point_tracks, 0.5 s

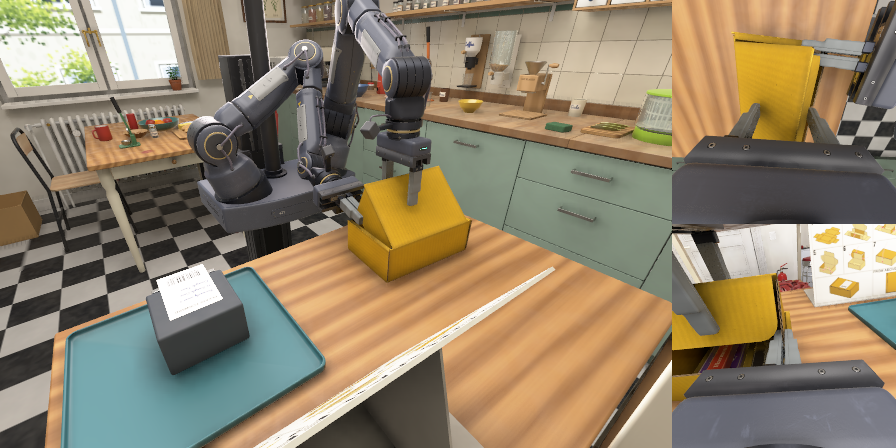R 53 -15 688, 49 59 -65, -87 28 -41, 2. L 135 -65 681, 4 88 47, -52 -38 77, 68. Base. Camera 419, -2 -87 -49
0: (332.6, 187.5, 0.766)
1: (364.1, 214.8, 0.693)
2: (355.4, 217.6, 0.684)
10: (402.0, 134.9, 0.625)
11: (385.4, 186.1, 0.714)
12: (413.2, 199.0, 0.647)
base: (0.000, 0.000, 0.000)

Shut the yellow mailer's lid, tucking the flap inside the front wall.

0: (332.4, 187.1, 0.766)
1: (366.2, 214.1, 0.697)
2: (352.8, 218.4, 0.683)
10: (402.7, 136.1, 0.625)
11: (384.9, 186.2, 0.716)
12: (412.3, 200.1, 0.650)
